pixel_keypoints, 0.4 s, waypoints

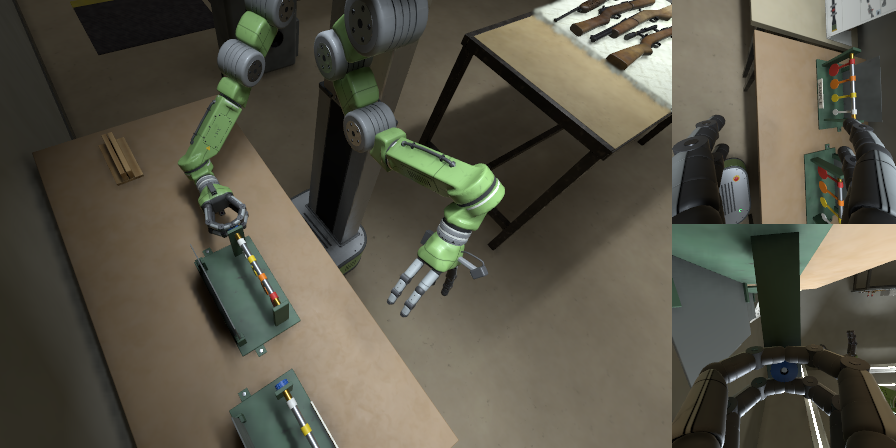R -264 18 908, 55 75 -36, 83 -45 34, 0, tips 19 -4 129, 18 7 130, -18 5 131, -18 -4 131. L 179 150 739, -27 84 48, -73 14 -67, 126, tips 18 74 147, 18 -74 147, -18 -74 147, -18 74 147. Base. Camera 948, 12 -50 -86

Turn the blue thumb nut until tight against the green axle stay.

R379460501393514499403505503t500488502i500509500m500511499r500489499 L606536500 B500500500
